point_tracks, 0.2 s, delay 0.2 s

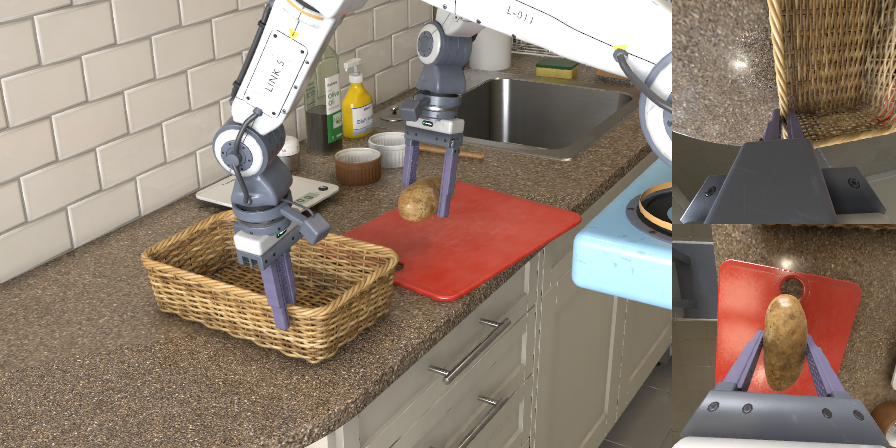R 138 -30 1432, -9 96 26, -77 -23 59, 56. L -62 113 1157, 14 84 52, 56 -50 66, 8. Camera 641, -4 -91 -40
0: (433.5, 126.6, 1.401)
1: (444.9, 209.1, 1.410)
2: (404.2, 198.3, 1.455)
10: (268.1, 233.1, 1.094)
11: (291.9, 307.7, 1.166)
12: (278.5, 320.2, 1.148)

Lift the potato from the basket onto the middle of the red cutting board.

0: (460.5, 140.2, 1.464)
1: (468.7, 218.3, 1.476)
2: (434.3, 209.2, 1.515)
10: (268.2, 232.9, 1.095)
11: (291.5, 308.0, 1.165)
12: (279.1, 319.6, 1.148)
